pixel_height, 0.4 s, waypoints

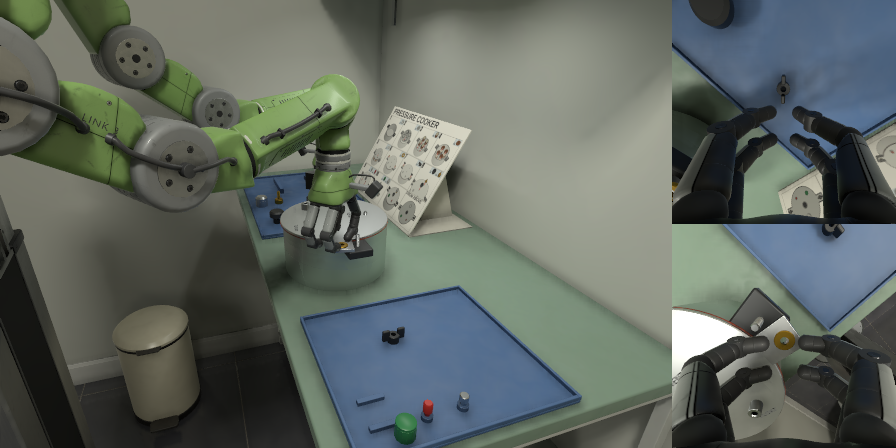R -7 347 681, 0 100 0, -47 0 -88, 27, tips 18 -22 130, 18 22 130, -18 22 131, -18 -21 130. L -20 390 1057, 1 100 0, 42 -1 91, 17, tips 19 16 146, 18 -16 146, -18 -15 147, -18 15 147. Base. Camera 465, 0 41 91, 100 1 0

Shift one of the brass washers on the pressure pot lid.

R332245116500500500501t500499500i500500500m500500500r500499501 L328174135500500501499t500500500i500501500m500499500r500500500 B500500500
